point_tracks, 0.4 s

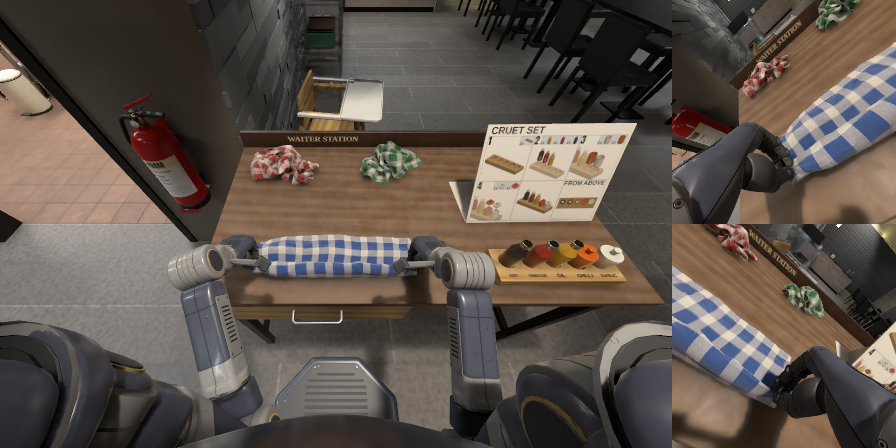R 212 109 655, 0 58 81, 1 -81 58, 0, tips 16 38 125, 26 48 125, 6 47 125, -10 43 56, -22 42 51. L -227 106 657, 0 59 81, -1 81 -59, 0, tips 15 -40 125, 22 -53 123, 6 -51 125, -10 -43 56, -22 -42 51. Base. Head 0 54. Camera 1452, 0 -58 -81
0: (426.9, 240.1, 0.557)
1: (413.8, 266.5, 0.649)
2: (412.5, 259.8, 0.661)
3: (0.016, 0.038, 0.125)
4: (0.026, 0.048, 0.125)
5: (0.006, 0.047, 0.125)
6: (-0.010, 0.043, 0.056)
7: (-0.022, 0.042, 0.051)
10: (237.3, 238.4, 0.560)
11: (250.9, 265.5, 0.651)
12: (252.4, 258.8, 0.662)
13: (0.015, -0.040, 0.125)
14: (0.022, -0.053, 0.123)
15: (0.006, -0.051, 0.125)
16: (-0.010, -0.043, 0.056)
17: (-0.022, -0.042, 0.051)
base: (0.000, 0.000, 0.000)
head: (0.000, 0.949)

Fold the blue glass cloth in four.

0: (425.9, 255.2, 0.563)
1: (413.0, 279.4, 0.655)
2: (411.8, 272.5, 0.667)
3: (0.020, 0.075, 0.106)
4: (0.018, 0.033, 0.117)
5: (0.004, 0.031, 0.115)
7: (-0.021, 0.042, 0.051)
10: (238.5, 253.7, 0.566)
11: (251.7, 278.4, 0.657)
12: (253.2, 271.6, 0.669)
13: (0.019, -0.076, 0.106)
14: (0.020, -0.041, 0.118)
15: (0.004, -0.033, 0.115)
